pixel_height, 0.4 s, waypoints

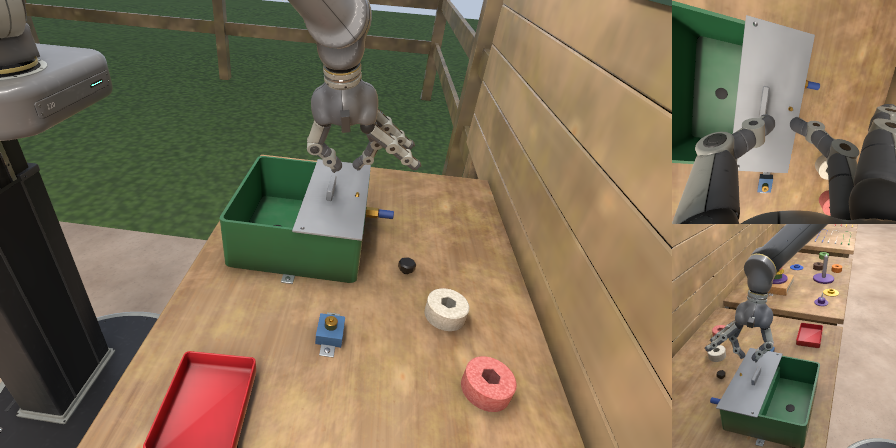R 47 362 727, 13 95 27, 99 -14 0, 19, tips 0 -24 175, 30 120 162, 0 18 176, -30 123 159. Base. Camera 565, 4 58 82, 100 -6 0

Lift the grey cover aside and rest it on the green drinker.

R333156204507514503507t500498501i500505496m500506502r500502498 B500500500
